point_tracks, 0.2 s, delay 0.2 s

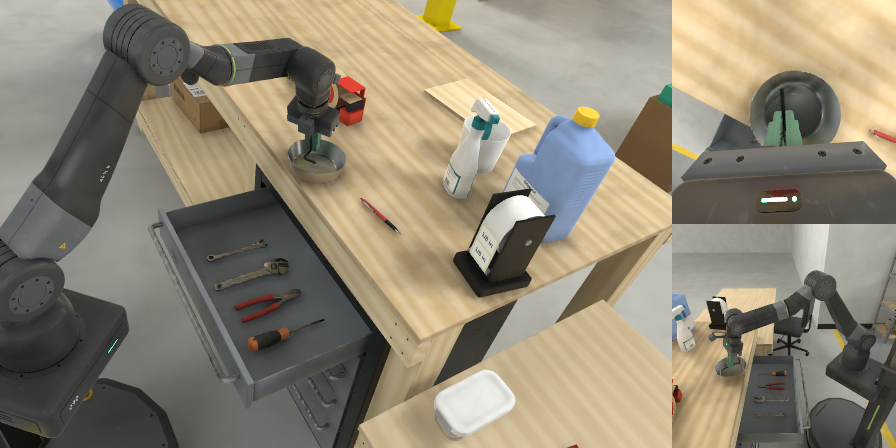R -55 -192 1312, -3 55 83, 90 38 -22, 5. Camera 1097, 15 -72 -67
0: (312.1, 107.0, 1.212)
1: (307.6, 141.7, 1.315)
2: (316.7, 145.3, 1.309)

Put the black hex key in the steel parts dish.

0: (310.5, 123.1, 1.240)
1: (307.1, 156.0, 1.342)
2: (314.3, 158.9, 1.338)
